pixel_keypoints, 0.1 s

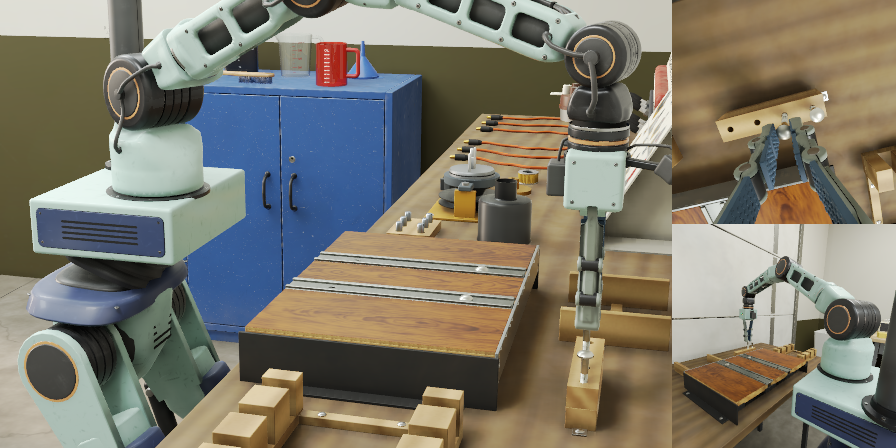R 281 93 1175, 1 96 26, -28 25 -93, 16. Base. Camera 521, 0 -96 -26

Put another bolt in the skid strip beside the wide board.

R740421503735573496733582509
